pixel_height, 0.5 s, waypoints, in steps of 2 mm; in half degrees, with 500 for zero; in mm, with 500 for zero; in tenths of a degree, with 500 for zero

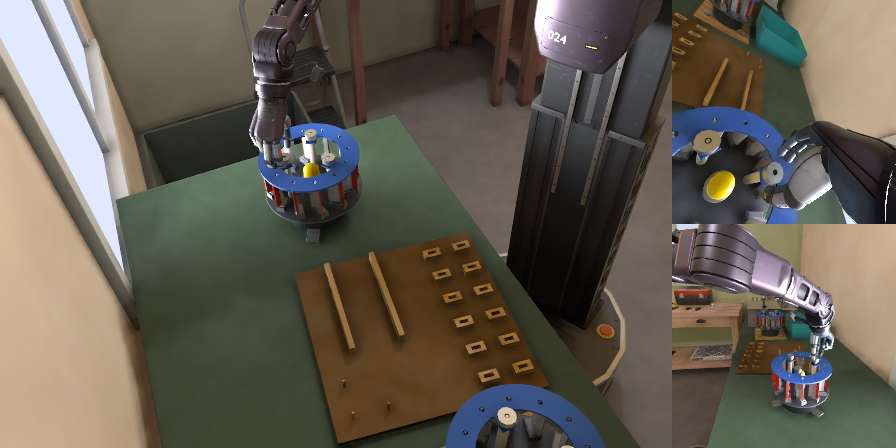R -174 808 947, 4 99 14, -29 14 -95, 39, tips 13 14 105, 20 65 105, 5 65 105, -8 34 55, -18 32 50. Base. Camera 1853, -6 73 68, 100 9 0

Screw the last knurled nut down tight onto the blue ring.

R284156518500375500501t500500500i500500500m500501500r500500500l501500499 B500500500
